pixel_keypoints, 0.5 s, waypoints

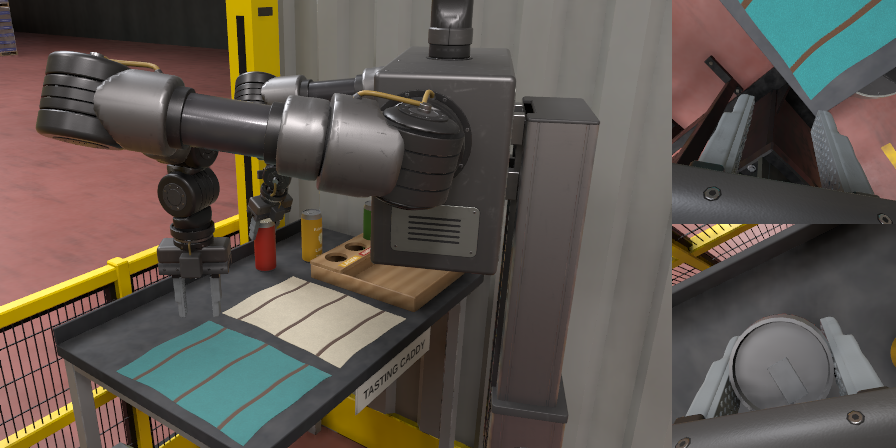R -198 21 1689, -27 73 62, 75 -24 61, 54. L -229 142 1049, 0 93 36, 100 -1 3, 45. Base. Camera 1537, 0 -93 -36

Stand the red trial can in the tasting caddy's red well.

R438432483420487489441480483 L358526501383622501345624501 B500500500
